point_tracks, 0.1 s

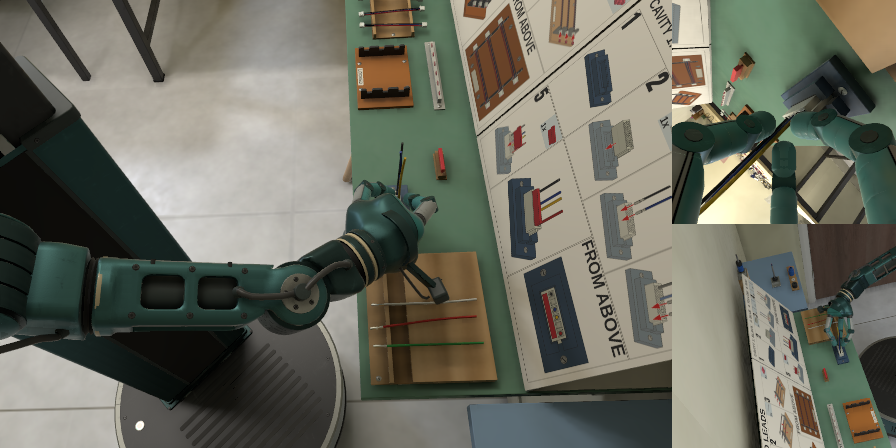R 83 -27 663, 28 -37 89, -90 23 38, 14, tips 0 -16 153, 13 7 152, -14 8 153. Base. Camera 1409, -5 -47 -88
0: (378.6, 238.2, 0.556)
1: (408.4, 200.0, 0.656)
2: (384.4, 206.3, 0.669)
3: (0.000, -0.016, 0.153)
4: (0.013, 0.007, 0.152)
5: (-0.014, 0.008, 0.153)
base: (0.000, 0.000, 0.000)

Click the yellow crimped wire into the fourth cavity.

0: (379.0, 238.6, 0.556)
1: (408.8, 200.0, 0.656)
2: (383.8, 206.4, 0.669)
4: (0.014, 0.007, 0.152)
5: (-0.014, 0.008, 0.152)
